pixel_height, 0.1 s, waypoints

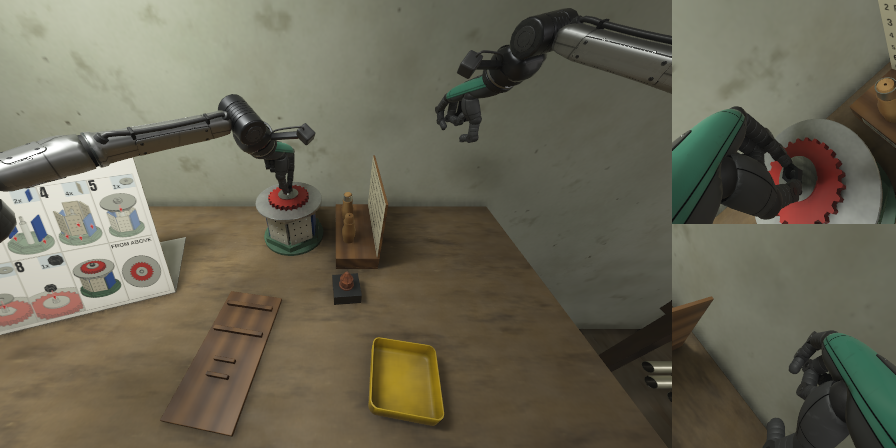R 260 220 555, 8 99 8, -34 -5 94, 32, tips 16 14 108, 16 80 109, 6 43 74, -10 40 66, -21 39 59. L -119 332 530, 1 100 3, -17 3 -99, 7, tips 15 -31 124, 16 -60 125, 6 -45 63, -10 -43 56, -22 -42 51. Base. Head 0 36. Camera 498, 0 65 76, 100 0 0

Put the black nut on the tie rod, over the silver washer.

R451136277500500500501t500500500i500500500m500500500r500501499l500500499 L286184166499501500493t501491498i501508498m500500500r500500500l501501500 B500500499 E500498
